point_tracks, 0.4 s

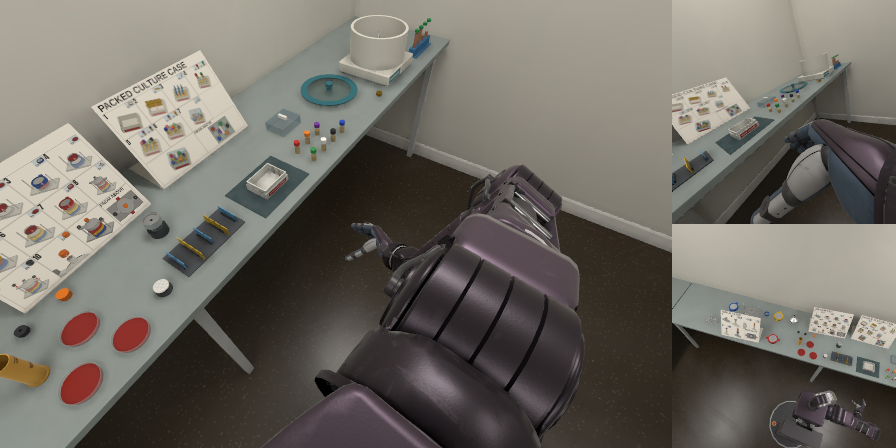R 41 45 805, -83 18 52, 20 -78 60, 81, tips 13 -10 103, 18 89 104, 3 90 105, -11 90 102, -24 88 86. Base. Head -52 53. Camera 1643, 0 -60 -80
0: (395.5, 232.9, 0.743)
1: (347.8, 257.5, 0.775)
2: (354.6, 225.3, 0.835)
3: (0.013, -0.010, 0.103)
4: (0.018, 0.089, 0.104)
5: (0.003, 0.090, 0.105)
6: (-0.011, 0.090, 0.102)
7: (-0.024, 0.088, 0.086)
base: (0.000, 0.000, 0.000)
head: (-0.901, 0.920)

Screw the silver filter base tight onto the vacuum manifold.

0: (395.4, 233.0, 0.742)
1: (347.8, 257.7, 0.775)
2: (354.6, 225.4, 0.834)
base: (0.031, -0.076, 0.175)
